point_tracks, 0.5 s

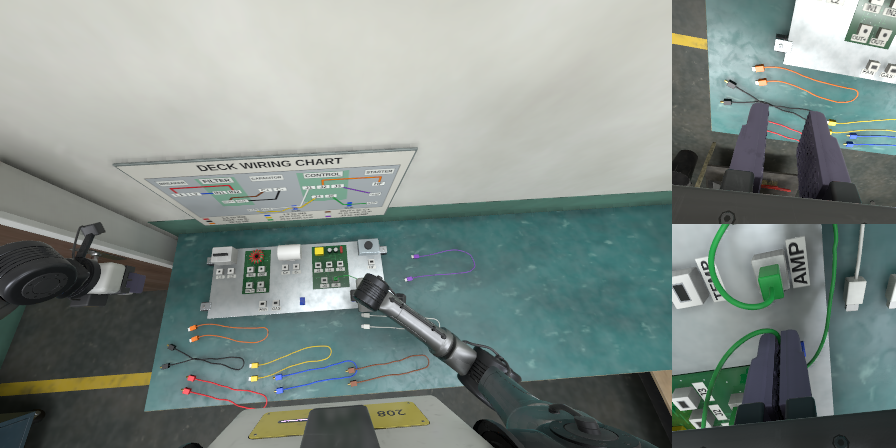R 92 239 746, 0 36 93, 6 93 -36, 2. L -458 134 500, 0 36 93, 100 -6 2, 24. Base. Head -4 69. Camera 852, 0 -36 -93
0: (367.4, 292.5, 0.634)
1: (362.2, 291.8, 0.750)
2: (362.9, 298.6, 0.742)
10: (69.4, 275.8, 0.388)
11: (139.0, 282.7, 0.500)
12: (118.9, 284.0, 0.499)
base: (0.000, 0.000, 0.000)
head: (-0.063, 1.201)

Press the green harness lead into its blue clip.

0: (372.3, 293.3, 0.609)
1: (365.8, 292.7, 0.724)
2: (367.4, 299.1, 0.717)
10: (69.4, 275.6, 0.388)
11: (139.1, 282.5, 0.500)
12: (118.9, 283.9, 0.499)
